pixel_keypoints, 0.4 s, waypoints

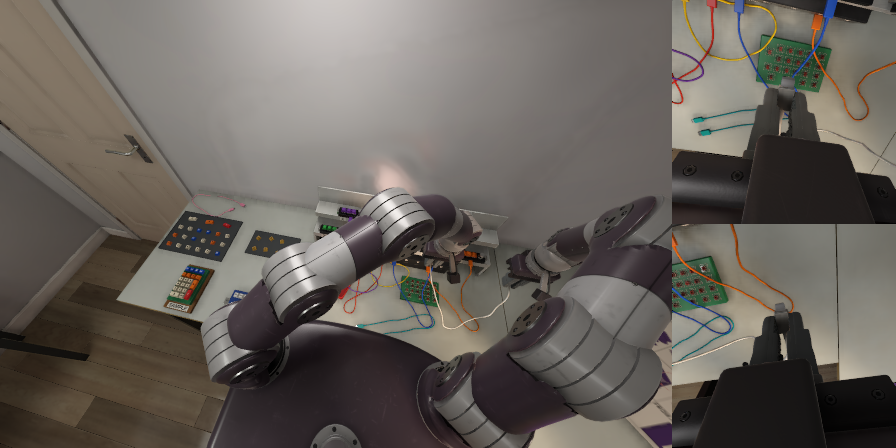R 501 167 712, 2 54 84, 97 18 -13, 11. L 292 115 756, 3 47 88, 98 17 -13, 13. Base. Camera 907, 0 -58 -81

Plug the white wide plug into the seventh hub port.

R702563489669586490677589493 L609535490597558493591556491 B516501500
